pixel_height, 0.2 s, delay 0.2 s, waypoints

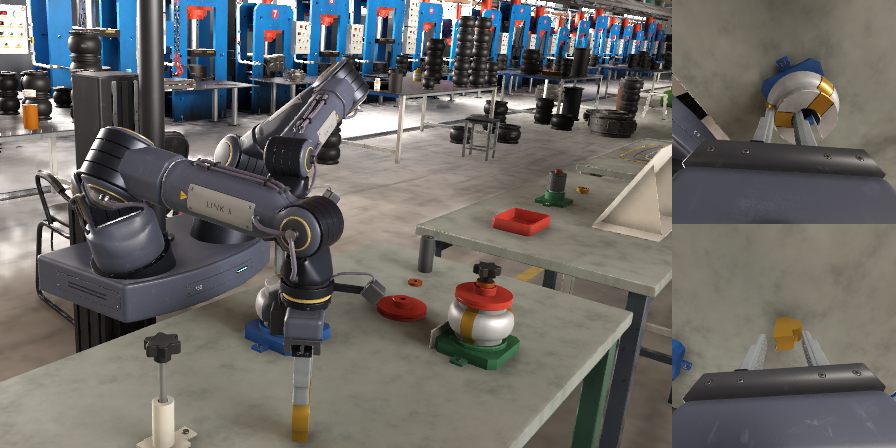R -17 472 814, 0 100 0, -3 0 -100, 50. L -67 453 1148, 0 100 0, 38 0 -92, 27. Base. Camera 554, 2 29 96, 100 -6 0

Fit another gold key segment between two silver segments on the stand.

R302383082500501500465 L283278100500499500510 B500500500
